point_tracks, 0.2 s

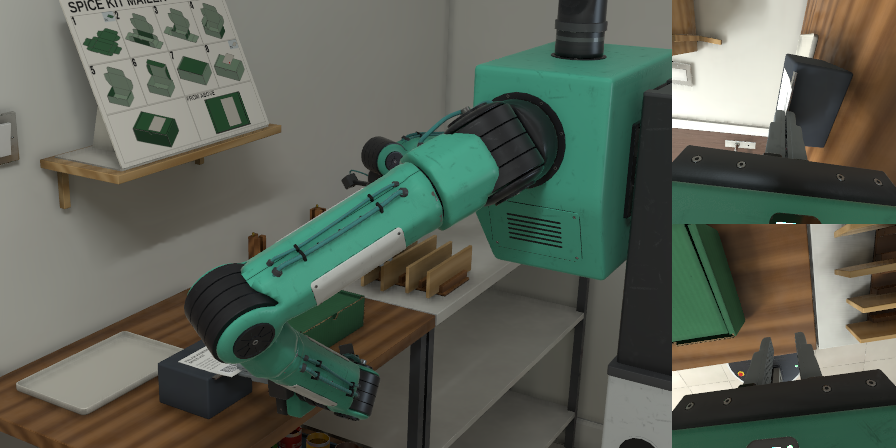R 95 67 2068, 0 95 31, 54 -26 80, 26. L -147 237 1683, -84 -9 54, 7 96 27, 0. Base. Camera 1652, 1 -95 -31
0: (382.6, 199.1, 2.031)
1: (376.1, 259.4, 2.050)
2: (387.6, 252.8, 2.087)
10: (305.4, 380.2, 1.618)
11: (245.9, 373.1, 1.686)
12: (244.8, 361.8, 1.680)
base: (0.000, 0.000, 0.000)

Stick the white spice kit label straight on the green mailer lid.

0: (382.7, 198.9, 2.031)
1: (376.2, 259.3, 2.049)
2: (387.6, 252.6, 2.086)
10: (306.9, 376.0, 1.614)
11: (247.2, 369.5, 1.681)
12: (246.0, 358.1, 1.676)
